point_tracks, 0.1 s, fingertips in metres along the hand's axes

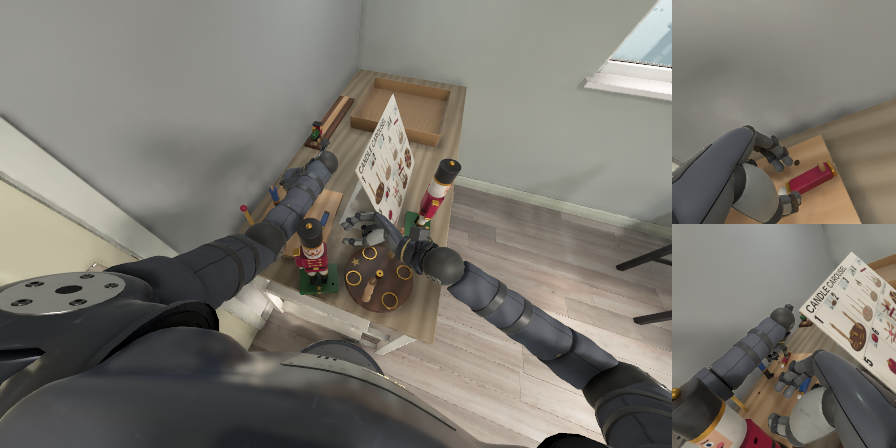R 30 22 553, -91 18 38, 7 -83 56, 25, tips 15 27 125, 24 67 126, 7 67 126, -9 40 66, -22 39 59. L -152 -137 848, -11 39 91, 98 18 4, 32, tips 15 -24 124, 23 -70 126, 7 -70 126, -10 -40 66, -21 -39 59. Base. Head 17 56. Camera 696, 0 -56 -83
0: (396.1, 223.1, 0.507)
1: (346.7, 240.0, 0.540)
2: (347.4, 224.4, 0.566)
3 thumb: (0.015, 0.027, 0.125)
4 index: (0.024, 0.067, 0.126)
5 middle: (0.007, 0.067, 0.126)
6 ring: (-0.009, 0.040, 0.066)
7 little: (-0.022, 0.039, 0.059)
10: (293.0, 167.2, 0.739)
11: (301.6, 188.0, 0.850)
12: (288.2, 185.4, 0.847)
13 thumb: (0.015, -0.024, 0.124)
14 index: (0.023, -0.070, 0.126)
15 middle: (0.007, -0.070, 0.126)
16 ring: (-0.010, -0.040, 0.066)
17 little: (-0.021, -0.039, 0.059)
base: (0.000, 0.000, 0.000)
head: (0.299, 0.978)

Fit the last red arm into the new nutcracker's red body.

0: (396.1, 223.0, 0.507)
1: (346.7, 240.0, 0.540)
2: (347.3, 224.4, 0.566)
10: (293.5, 169.8, 0.752)
11: (301.9, 189.9, 0.863)
12: (288.7, 187.4, 0.861)
13 thumb: (0.015, -0.023, 0.124)
